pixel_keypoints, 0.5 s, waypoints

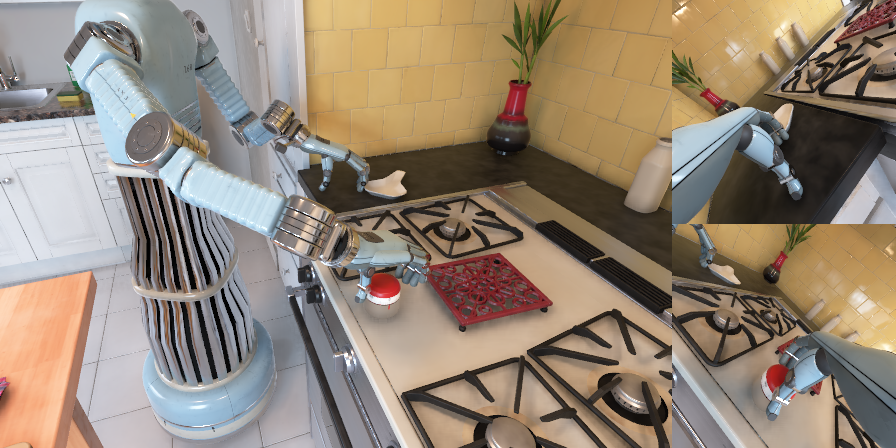R 81 104 711, 1 85 53, 81 -31 49, 79, tips 16 42 127, 25 137 127, 6 137 127, -11 138 122, -27 141 106. L 14 -105 1116, 0 85 53, -100 1 -1, 86, tips 16 -38 127, 25 -140 127, 6 -140 127, -11 -141 123, -27 -144 106. Camera 1428, 0 -85 -53

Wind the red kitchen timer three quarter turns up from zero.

R549503500524606502565574499t500499500i500500500m500499500r500500500l500500500 L507379501486442501527441501t500501500i500500500m500499500r500500500l500500499
